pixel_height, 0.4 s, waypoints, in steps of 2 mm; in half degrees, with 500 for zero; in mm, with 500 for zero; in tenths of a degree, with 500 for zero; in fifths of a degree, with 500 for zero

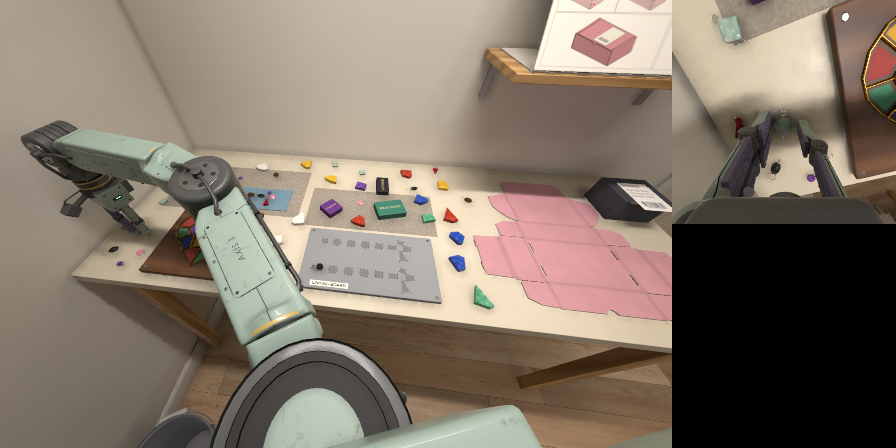R -543 485 421, 0 100 0, 90 0 -43, 34. Base. Head -11 49. Camera 1292, 0 75 66, 100 0 0

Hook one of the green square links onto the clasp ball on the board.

R139226400500502500500 B500500500 E505499
